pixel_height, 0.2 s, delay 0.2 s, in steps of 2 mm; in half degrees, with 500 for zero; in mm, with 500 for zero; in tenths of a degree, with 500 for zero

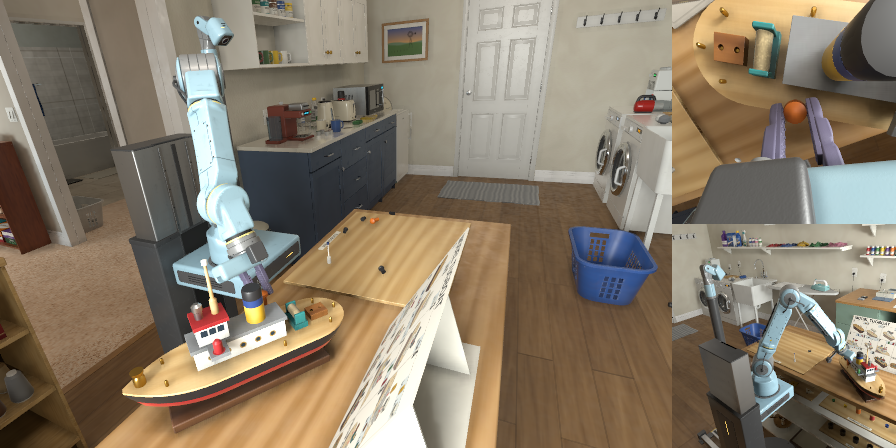R -169 407 648, 38 87 -32, -64 -1 -77, 21. Base. Camera 1390, -2 39 92, 100 6 0

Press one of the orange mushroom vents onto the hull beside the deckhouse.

R265293487501500501479 B500500500
